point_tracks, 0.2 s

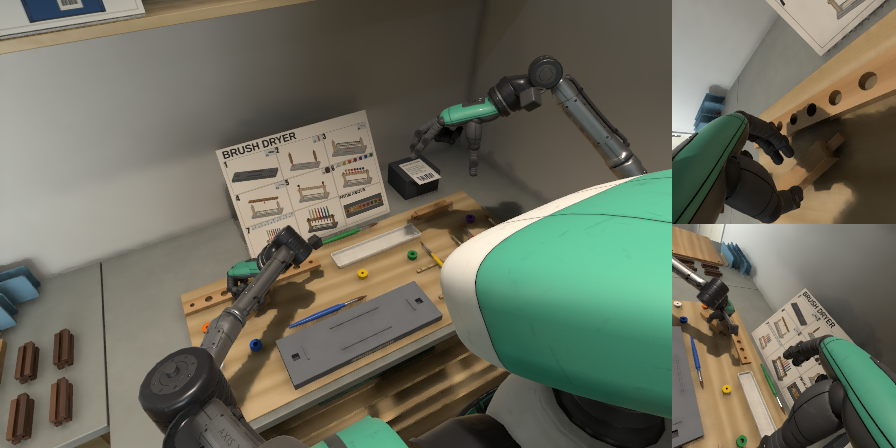R 211 -122 778, -18 80 57, -93 -32 16, 96, tips 15 -12 123, 23 106 124, 6 106 125, -10 40 66, -21 39 60. L -197 175 900, -21 90 37, 78 38 -50, 32, tips 15 -24 124, 24 -70 125, 6 -70 125, -10 -40 66, -21 -39 59. Base. Camera 763, -5 -75 -66
0: (465.0, 100.6, 0.710)
1: (472.1, 169.4, 0.768)
2: (414.2, 151.9, 0.787)
3: (0.015, -0.012, 0.123)
4: (0.023, 0.106, 0.124)
5: (0.006, 0.106, 0.125)
6: (-0.010, 0.040, 0.066)
7: (-0.021, 0.039, 0.060)
10: (255.3, 253.7, 0.855)
11: (256.0, 305.6, 0.887)
12: (240.8, 294.6, 0.913)
13: (0.015, -0.024, 0.124)
14: (0.024, -0.070, 0.125)
15: (0.006, -0.070, 0.125)
16: (-0.010, -0.040, 0.066)
17: (-0.021, -0.039, 0.059)
base: (0.000, 0.000, 0.000)

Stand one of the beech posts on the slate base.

0: (465.1, 100.6, 0.710)
1: (472.2, 169.4, 0.768)
2: (414.3, 151.9, 0.787)
10: (257.1, 258.3, 0.863)
11: (257.7, 309.6, 0.895)
12: (242.7, 298.6, 0.920)
16: (-0.010, -0.040, 0.067)
